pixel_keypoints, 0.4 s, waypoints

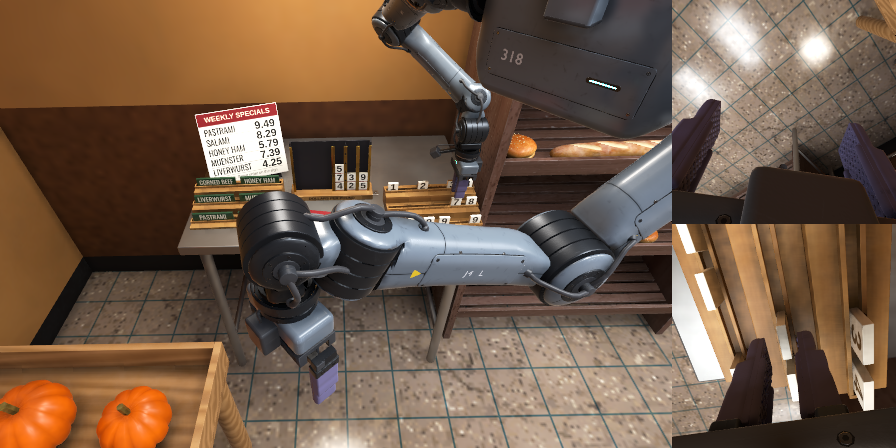R 369 -99 1233, 2 74 68, -5 -68 74, 22. L -48 168 508, 2 74 68, -65 -51 57, 94. Base. Camera 857, -2 -74 -68

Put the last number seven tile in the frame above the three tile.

R627411515621465514617452514 L452612500 B500500500
